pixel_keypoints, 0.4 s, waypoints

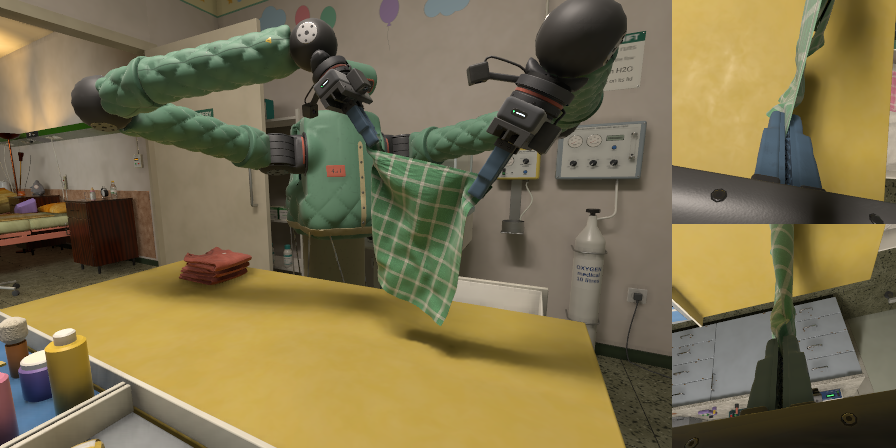R 63 -148 590, 50 85 -15, 50 -14 86, 2. L 208 -51 492, -39 82 42, 58 -14 80, 2. Base. Camera 1143, -2 -99 -16

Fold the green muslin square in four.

R504300431527397444533398436 L701287437663427414662428418 B500500500
